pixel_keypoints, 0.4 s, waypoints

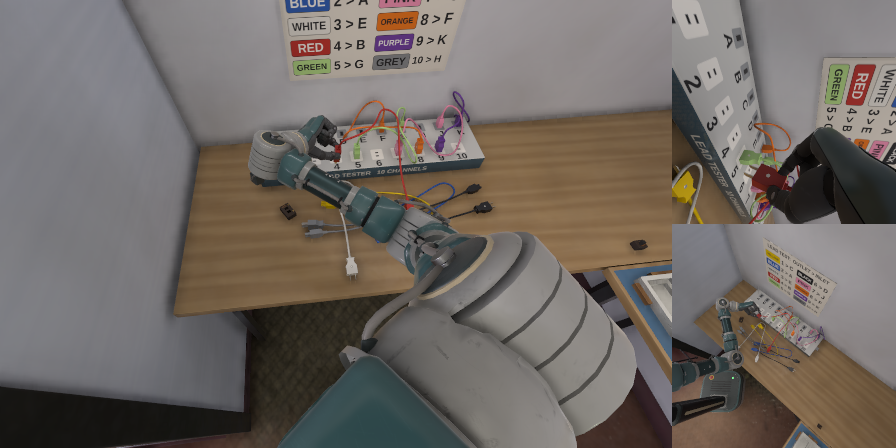R 0 -182 760, 76 18 62, -13 -90 42, 4, tips 20 33 124, 16 59 125, 7 46 63, -10 43 56, -22 42 50. Base. Head -45 57. Camera 692, 0 -54 -84

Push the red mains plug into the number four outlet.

R458349581497379577495371572t499525490i505476489m500500500r500499500l500500500 B500500500
